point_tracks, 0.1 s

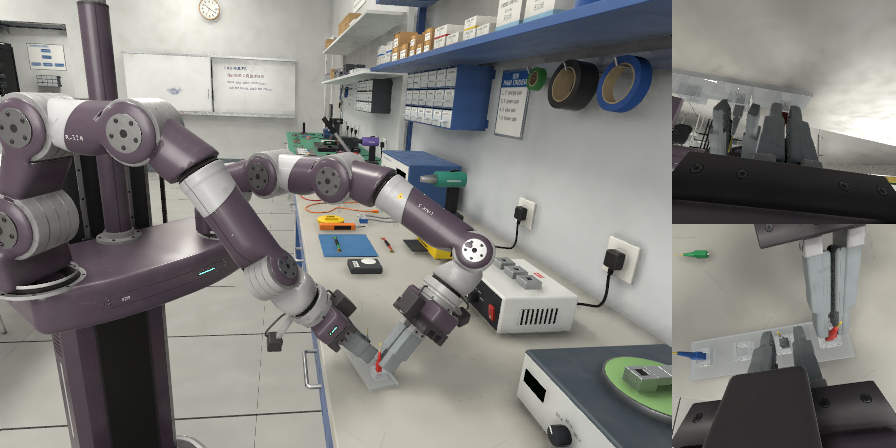R 49 213 719, 65 62 44, 34 28 -90, 22. L 83 222 680, -63 78 -1, 35 28 -89, 8. Camera 440, 4 -96 -29
0: (317.0, 310.1, 0.666)
1: (358.5, 340.5, 0.738)
2: (368.4, 354.0, 0.701)
10: (432.4, 301.6, 0.681)
11: (390.3, 364.1, 0.668)
12: (382.4, 354.4, 0.693)

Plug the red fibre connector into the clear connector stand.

0: (317.4, 311.4, 0.667)
1: (359.1, 342.7, 0.737)
2: (367.6, 354.3, 0.705)
10: (432.2, 302.8, 0.680)
11: (389.0, 364.0, 0.671)
12: (383.3, 357.0, 0.689)
